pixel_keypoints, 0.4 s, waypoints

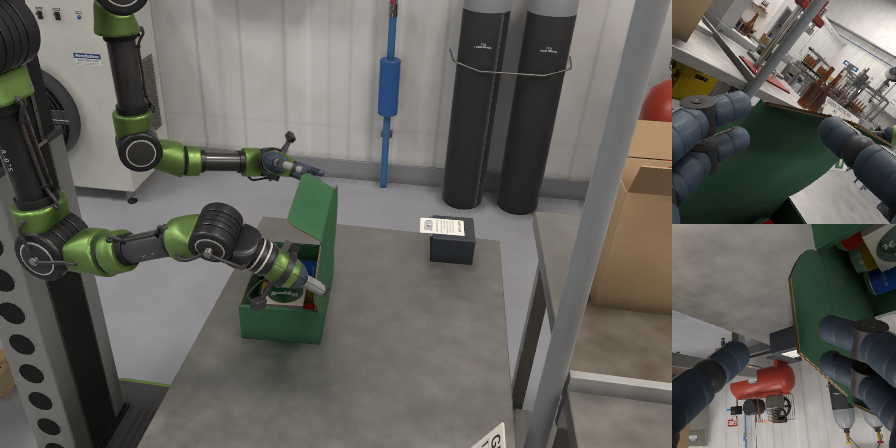R -47 113 1176, 41 33 85, -78 -35 51, 40, tips 0 -29 145, 12 28 147, -12 28 146. L -62 -118 1481, 70 27 -66, -63 -20 -75, 39, tips 0 29 145, 12 -27 147, -12 -28 146. Base. Camera 943, 1 -85 -52

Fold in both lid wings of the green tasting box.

R443562499485597501463580498t500500500i500500499m500500500 L449411507466431504487412496t500500500i500500500m500500501 B500500501
